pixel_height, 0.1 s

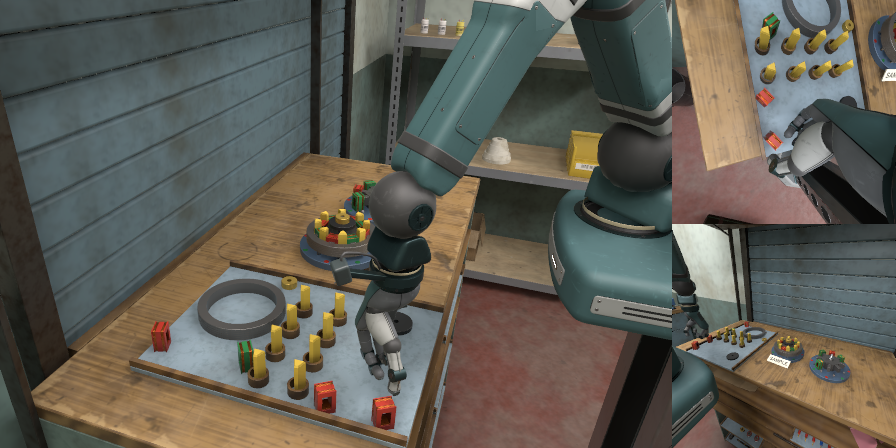R 80 489 512, 20 80 -57, -26 60 75, 14, tips 16 27 122, 17 69 108, 6 43 75. Base. Camera 571, 1 46 89, 100 -3 0

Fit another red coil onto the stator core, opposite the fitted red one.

R386396059500501500501t500499500i500500500m500500500 B500500500
